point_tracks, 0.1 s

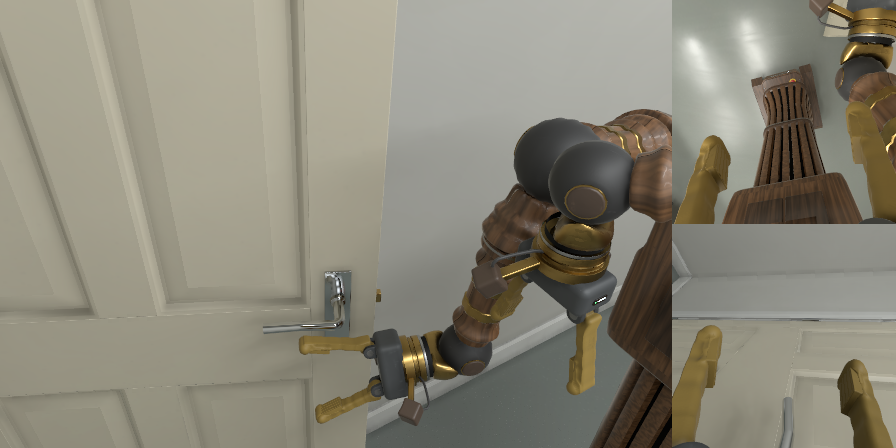R -27 213 816, -98 20 -2, -18 -91 -37, 100. L 220 128 645, -1 78 62, -50 -54 68, 100. Camera 1701, 1 -78 -62
0: (401.0, 360.8, 0.818)
1: (323.4, 413.5, 0.838)
2: (306.5, 342.2, 0.793)
10: (566.5, 258.7, 0.570)
11: (500.9, 306.5, 0.685)
12: (582.4, 381.8, 0.604)

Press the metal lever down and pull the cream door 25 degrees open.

done
